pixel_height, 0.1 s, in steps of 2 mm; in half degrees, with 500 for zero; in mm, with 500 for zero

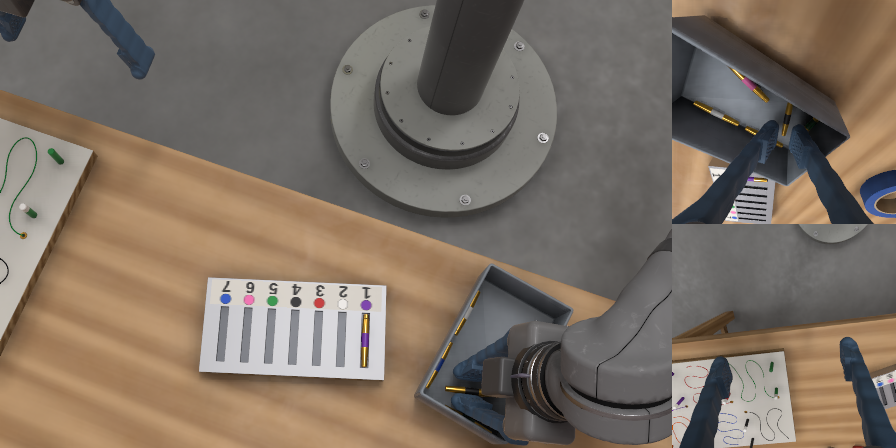R -252 644 382, 0 100 0, 96 0 -30, 124. L 149 779 55, -26 97 4, -12 1 -99, 14. Camera 1618, 1 96 29, 100 -1 0

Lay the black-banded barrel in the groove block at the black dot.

L466388410499500500500
